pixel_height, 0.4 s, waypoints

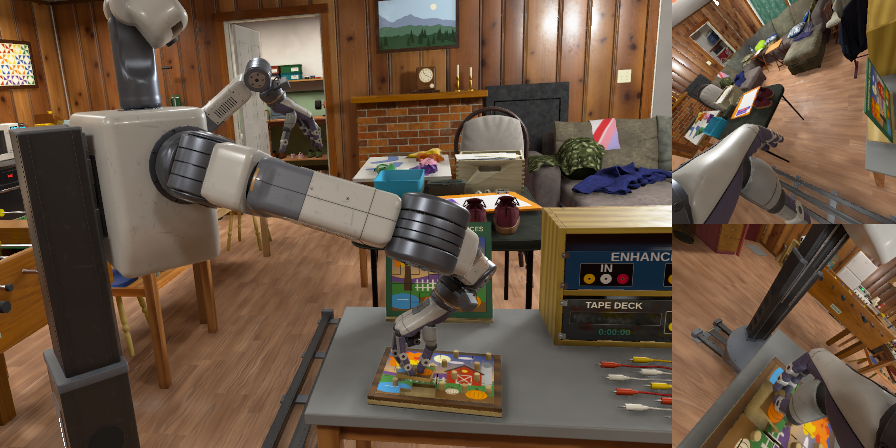R 121 542 969, -3 100 -1, -100 -2 9, 3, tips 15 37 124, 24 54 125, 6 55 125, -10 41 58, -22 41 52. L -106 164 1527, 0 100 0, -82 0 -58, 96, tips 15 12 123, 21 -106 124, 4 -106 125, -13 -107 122, -28 -104 102. Base. Camera 611, -1 25 97, 100 6 0

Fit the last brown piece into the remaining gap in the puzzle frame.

R416375057500487500497t501507498i499497499m500496499r499500501l500500500 L300145446 B500500500
